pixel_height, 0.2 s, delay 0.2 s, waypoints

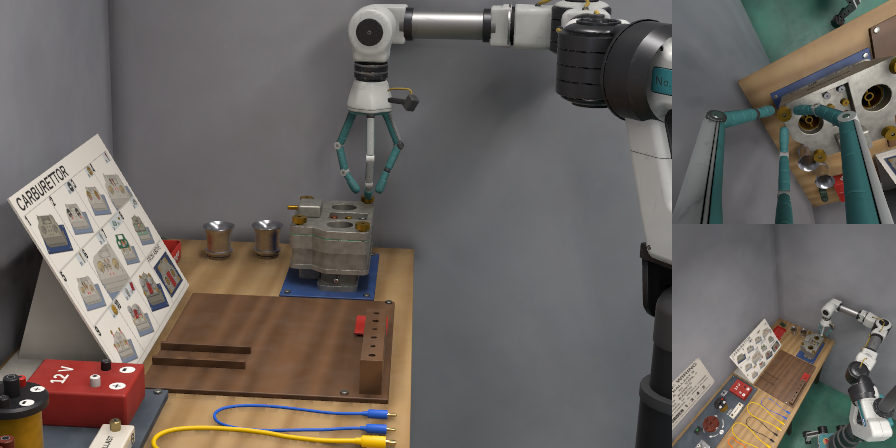R 69 510 1976, 0 100 4, -86 2 -51, 33, tips 0 -23 199, 20 12 200, -20 12 199. Base. Camera 644, 1 28 96, 100 -2 0

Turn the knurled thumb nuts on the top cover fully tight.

R363181148499488500484t500505498i493496498m506496498 B500500500
